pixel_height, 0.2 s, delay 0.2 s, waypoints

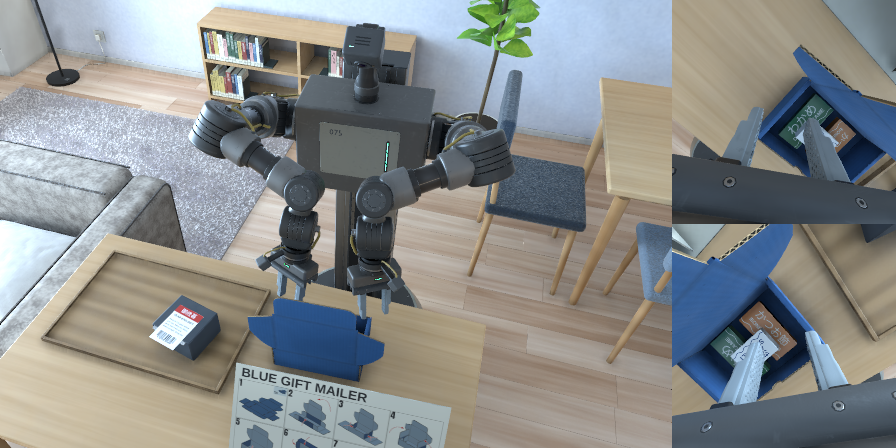R -95 1045 851, -12 98 -16, -76 1 65, 43. L 100 1018 791, 4 98 -19, -96 -1 -28, 42. Base. Camera 1227, 1 69 73, 100 -1 0

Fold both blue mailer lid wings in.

R275292207506499500500 L372311216508533495500 B500500500
